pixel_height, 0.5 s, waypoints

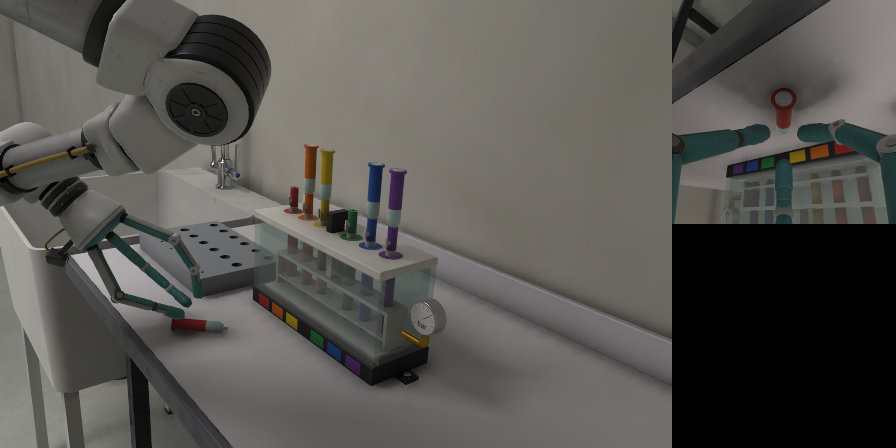R -198 363 739, 73 68 0, 34 -37 87, 28, tips 0 -21 200, 17 10 199, -18 10 199. Base. Camera 411, 2 30 95, 100 -5 0

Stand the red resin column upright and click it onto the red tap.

R186320016500501500500t500500500i500500500m500500500 B500500500
